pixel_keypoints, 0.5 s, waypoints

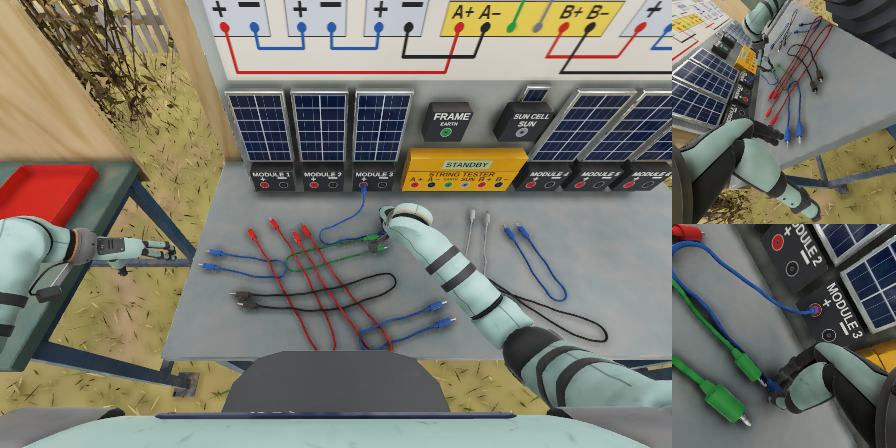R 139 16 745, 14 51 85, -20 -83 53, 8, tips 11 27 105, 17 47 106, 4 48 105. L -410 87 603, -6 47 88, -91 34 -24, 81, tips 13 10 103, 18 -89 104, 3 -90 105. Base. Head 0 54. Camera 632, 0 -57 -82

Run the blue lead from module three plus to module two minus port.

R565479438563523449560513444t503522491i499486494m500493497 L277523501288570501337545501t500500500i500500500m500500500 B500500500
